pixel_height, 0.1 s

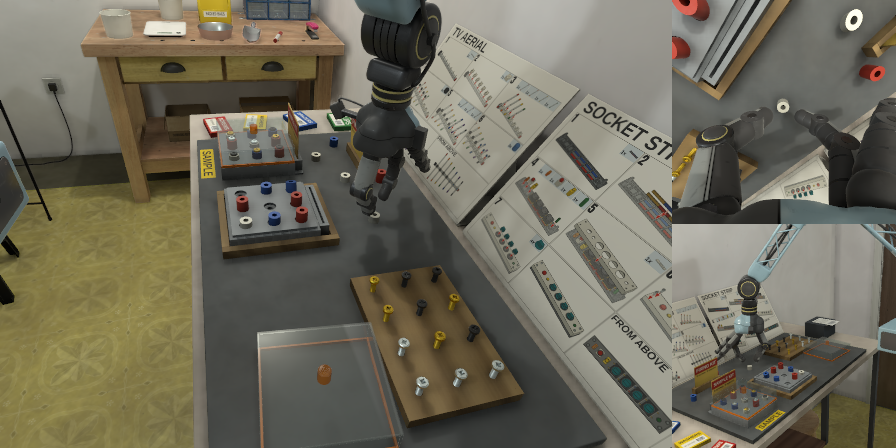R 104 414 617, 2 100 4, 57 -5 82, 29, tips 0 -27 176, 30 122 160, 0 25 178, -30 125 157. Camera 483, 5 61 79, 100 -7 0

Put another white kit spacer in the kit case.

R376197066500500500499t500500500i500504496m500500500r500501500
